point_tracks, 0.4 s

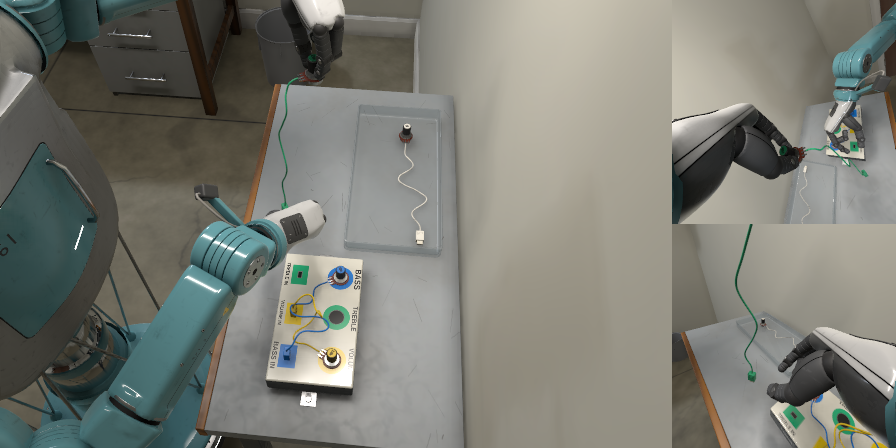R -72 -4 850, -22 2 98, 92 -32 21, 12, tips 15 27 124, 15 66 126, 6 43 74. L -27 -200 705, 0 56 83, -61 -66 45, 3, tips 15 -33 124, 16 -58 125, 7 -45 63. Base. Camera 839, 0 -56 -83
0: (300.3, 217.9, 0.733)
1: (277.8, 223.9, 0.846)
2: (297.8, 217.2, 0.853)
3: (0.015, 0.027, 0.124)
4: (0.015, 0.066, 0.126)
5: (0.006, 0.043, 0.074)
10: (310.0, -24.0, 0.605)
11: (308.3, 59.5, 0.710)
12: (319.1, 69.2, 0.699)
13: (0.015, -0.033, 0.124)
14: (0.016, -0.058, 0.125)
15: (0.007, -0.045, 0.063)
base: (0.000, 0.000, 0.000)

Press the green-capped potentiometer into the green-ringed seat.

0: (300.2, 217.8, 0.733)
1: (277.8, 223.9, 0.846)
2: (297.8, 217.1, 0.853)
5: (0.006, 0.043, 0.073)
10: (310.1, -24.0, 0.605)
11: (309.0, 60.1, 0.709)
12: (318.4, 68.5, 0.700)
13: (0.017, -0.047, 0.120)
14: (0.019, -0.045, 0.120)
